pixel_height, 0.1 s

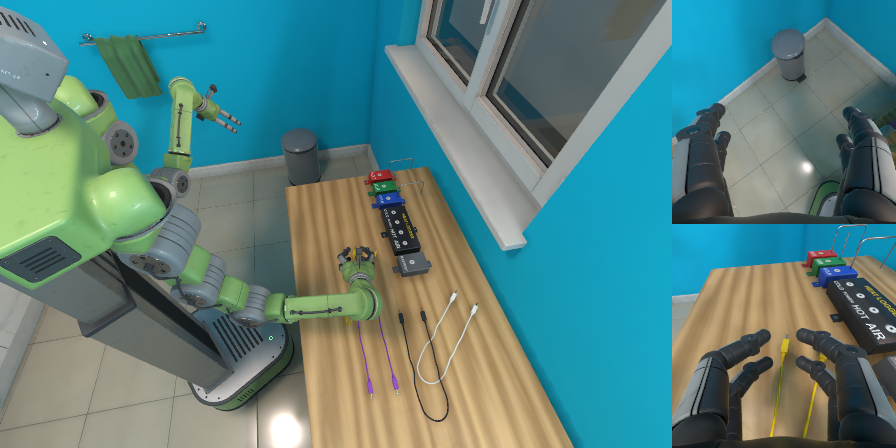R 36 858 513, -4 50 86, 100 0 4, 28, tips 18 -22 147, 18 22 147, -18 22 147, -18 -22 147. L -501 746 1110, 12 82 57, 87 19 -45, 126, tips 18 74 147, 18 -74 147, -18 -74 147, -18 74 147. Base. Camera 924, -3 80 60, 100 3 0

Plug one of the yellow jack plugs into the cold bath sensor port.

R354254062t500500500r500499500 L220119178
